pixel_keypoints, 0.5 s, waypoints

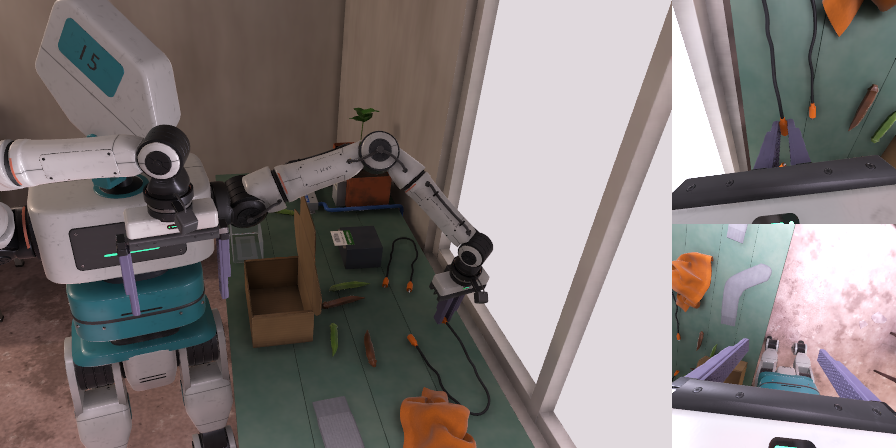R -251 118 938, -6 84 54, -93 15 -33, 128. L 268 233 1459, -15 68 72, -91 18 -36, 14. Base. Camera 1052, 6 -84 -54

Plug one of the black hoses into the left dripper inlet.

R338516500390595500297620500 L619505436617580407624577404 B500500500
